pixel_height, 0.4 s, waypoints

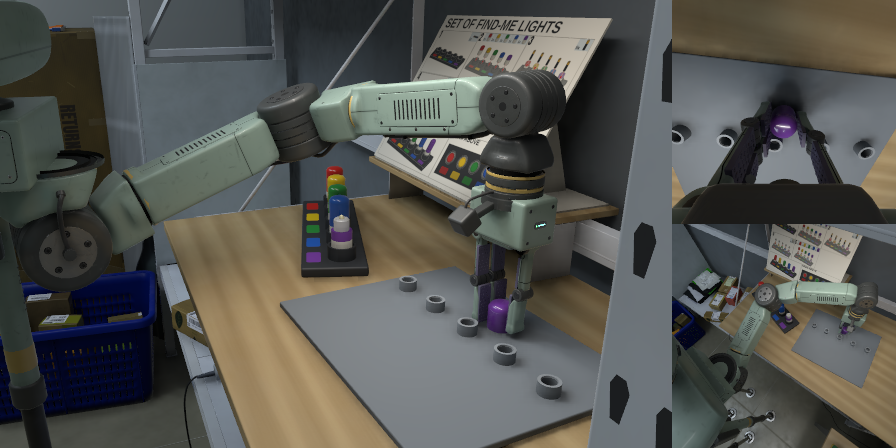R 197 344 670, -1 100 0, 51 0 -86, 30. Base. Camera 376, 0 33 94, 100 1 0

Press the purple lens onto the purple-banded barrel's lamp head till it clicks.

R474262080500500500492
